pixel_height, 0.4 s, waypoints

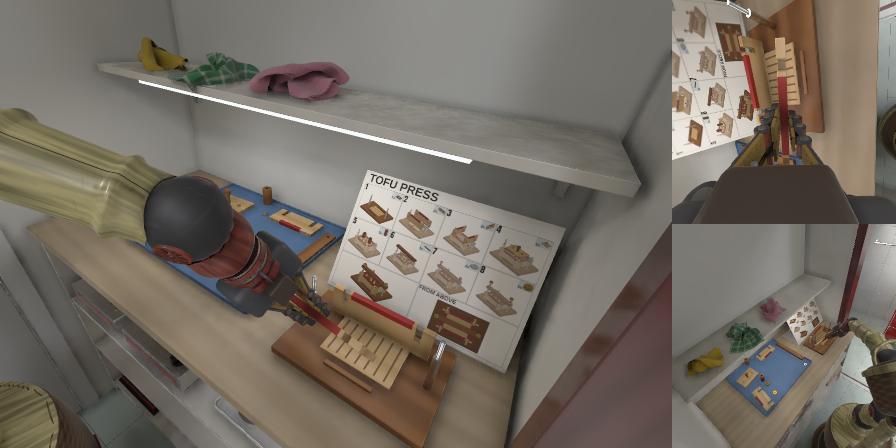R -16 395 367, 42 83 37, -55 56 -63, 11. Base. Camera 554, 3 52 85, 100 -6 0

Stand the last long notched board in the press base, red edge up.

R348344113475483527490 B500500500
